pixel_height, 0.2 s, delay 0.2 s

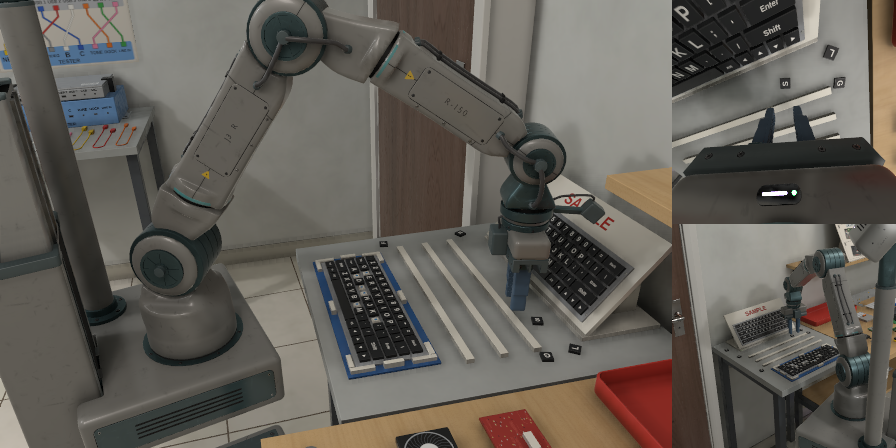R 247 473 699, -1 100 1, -9 0 -100, 26. Base. Camera 518, -2 44 90, 100 5 0

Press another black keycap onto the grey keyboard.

R539304032499505499500 B500500500
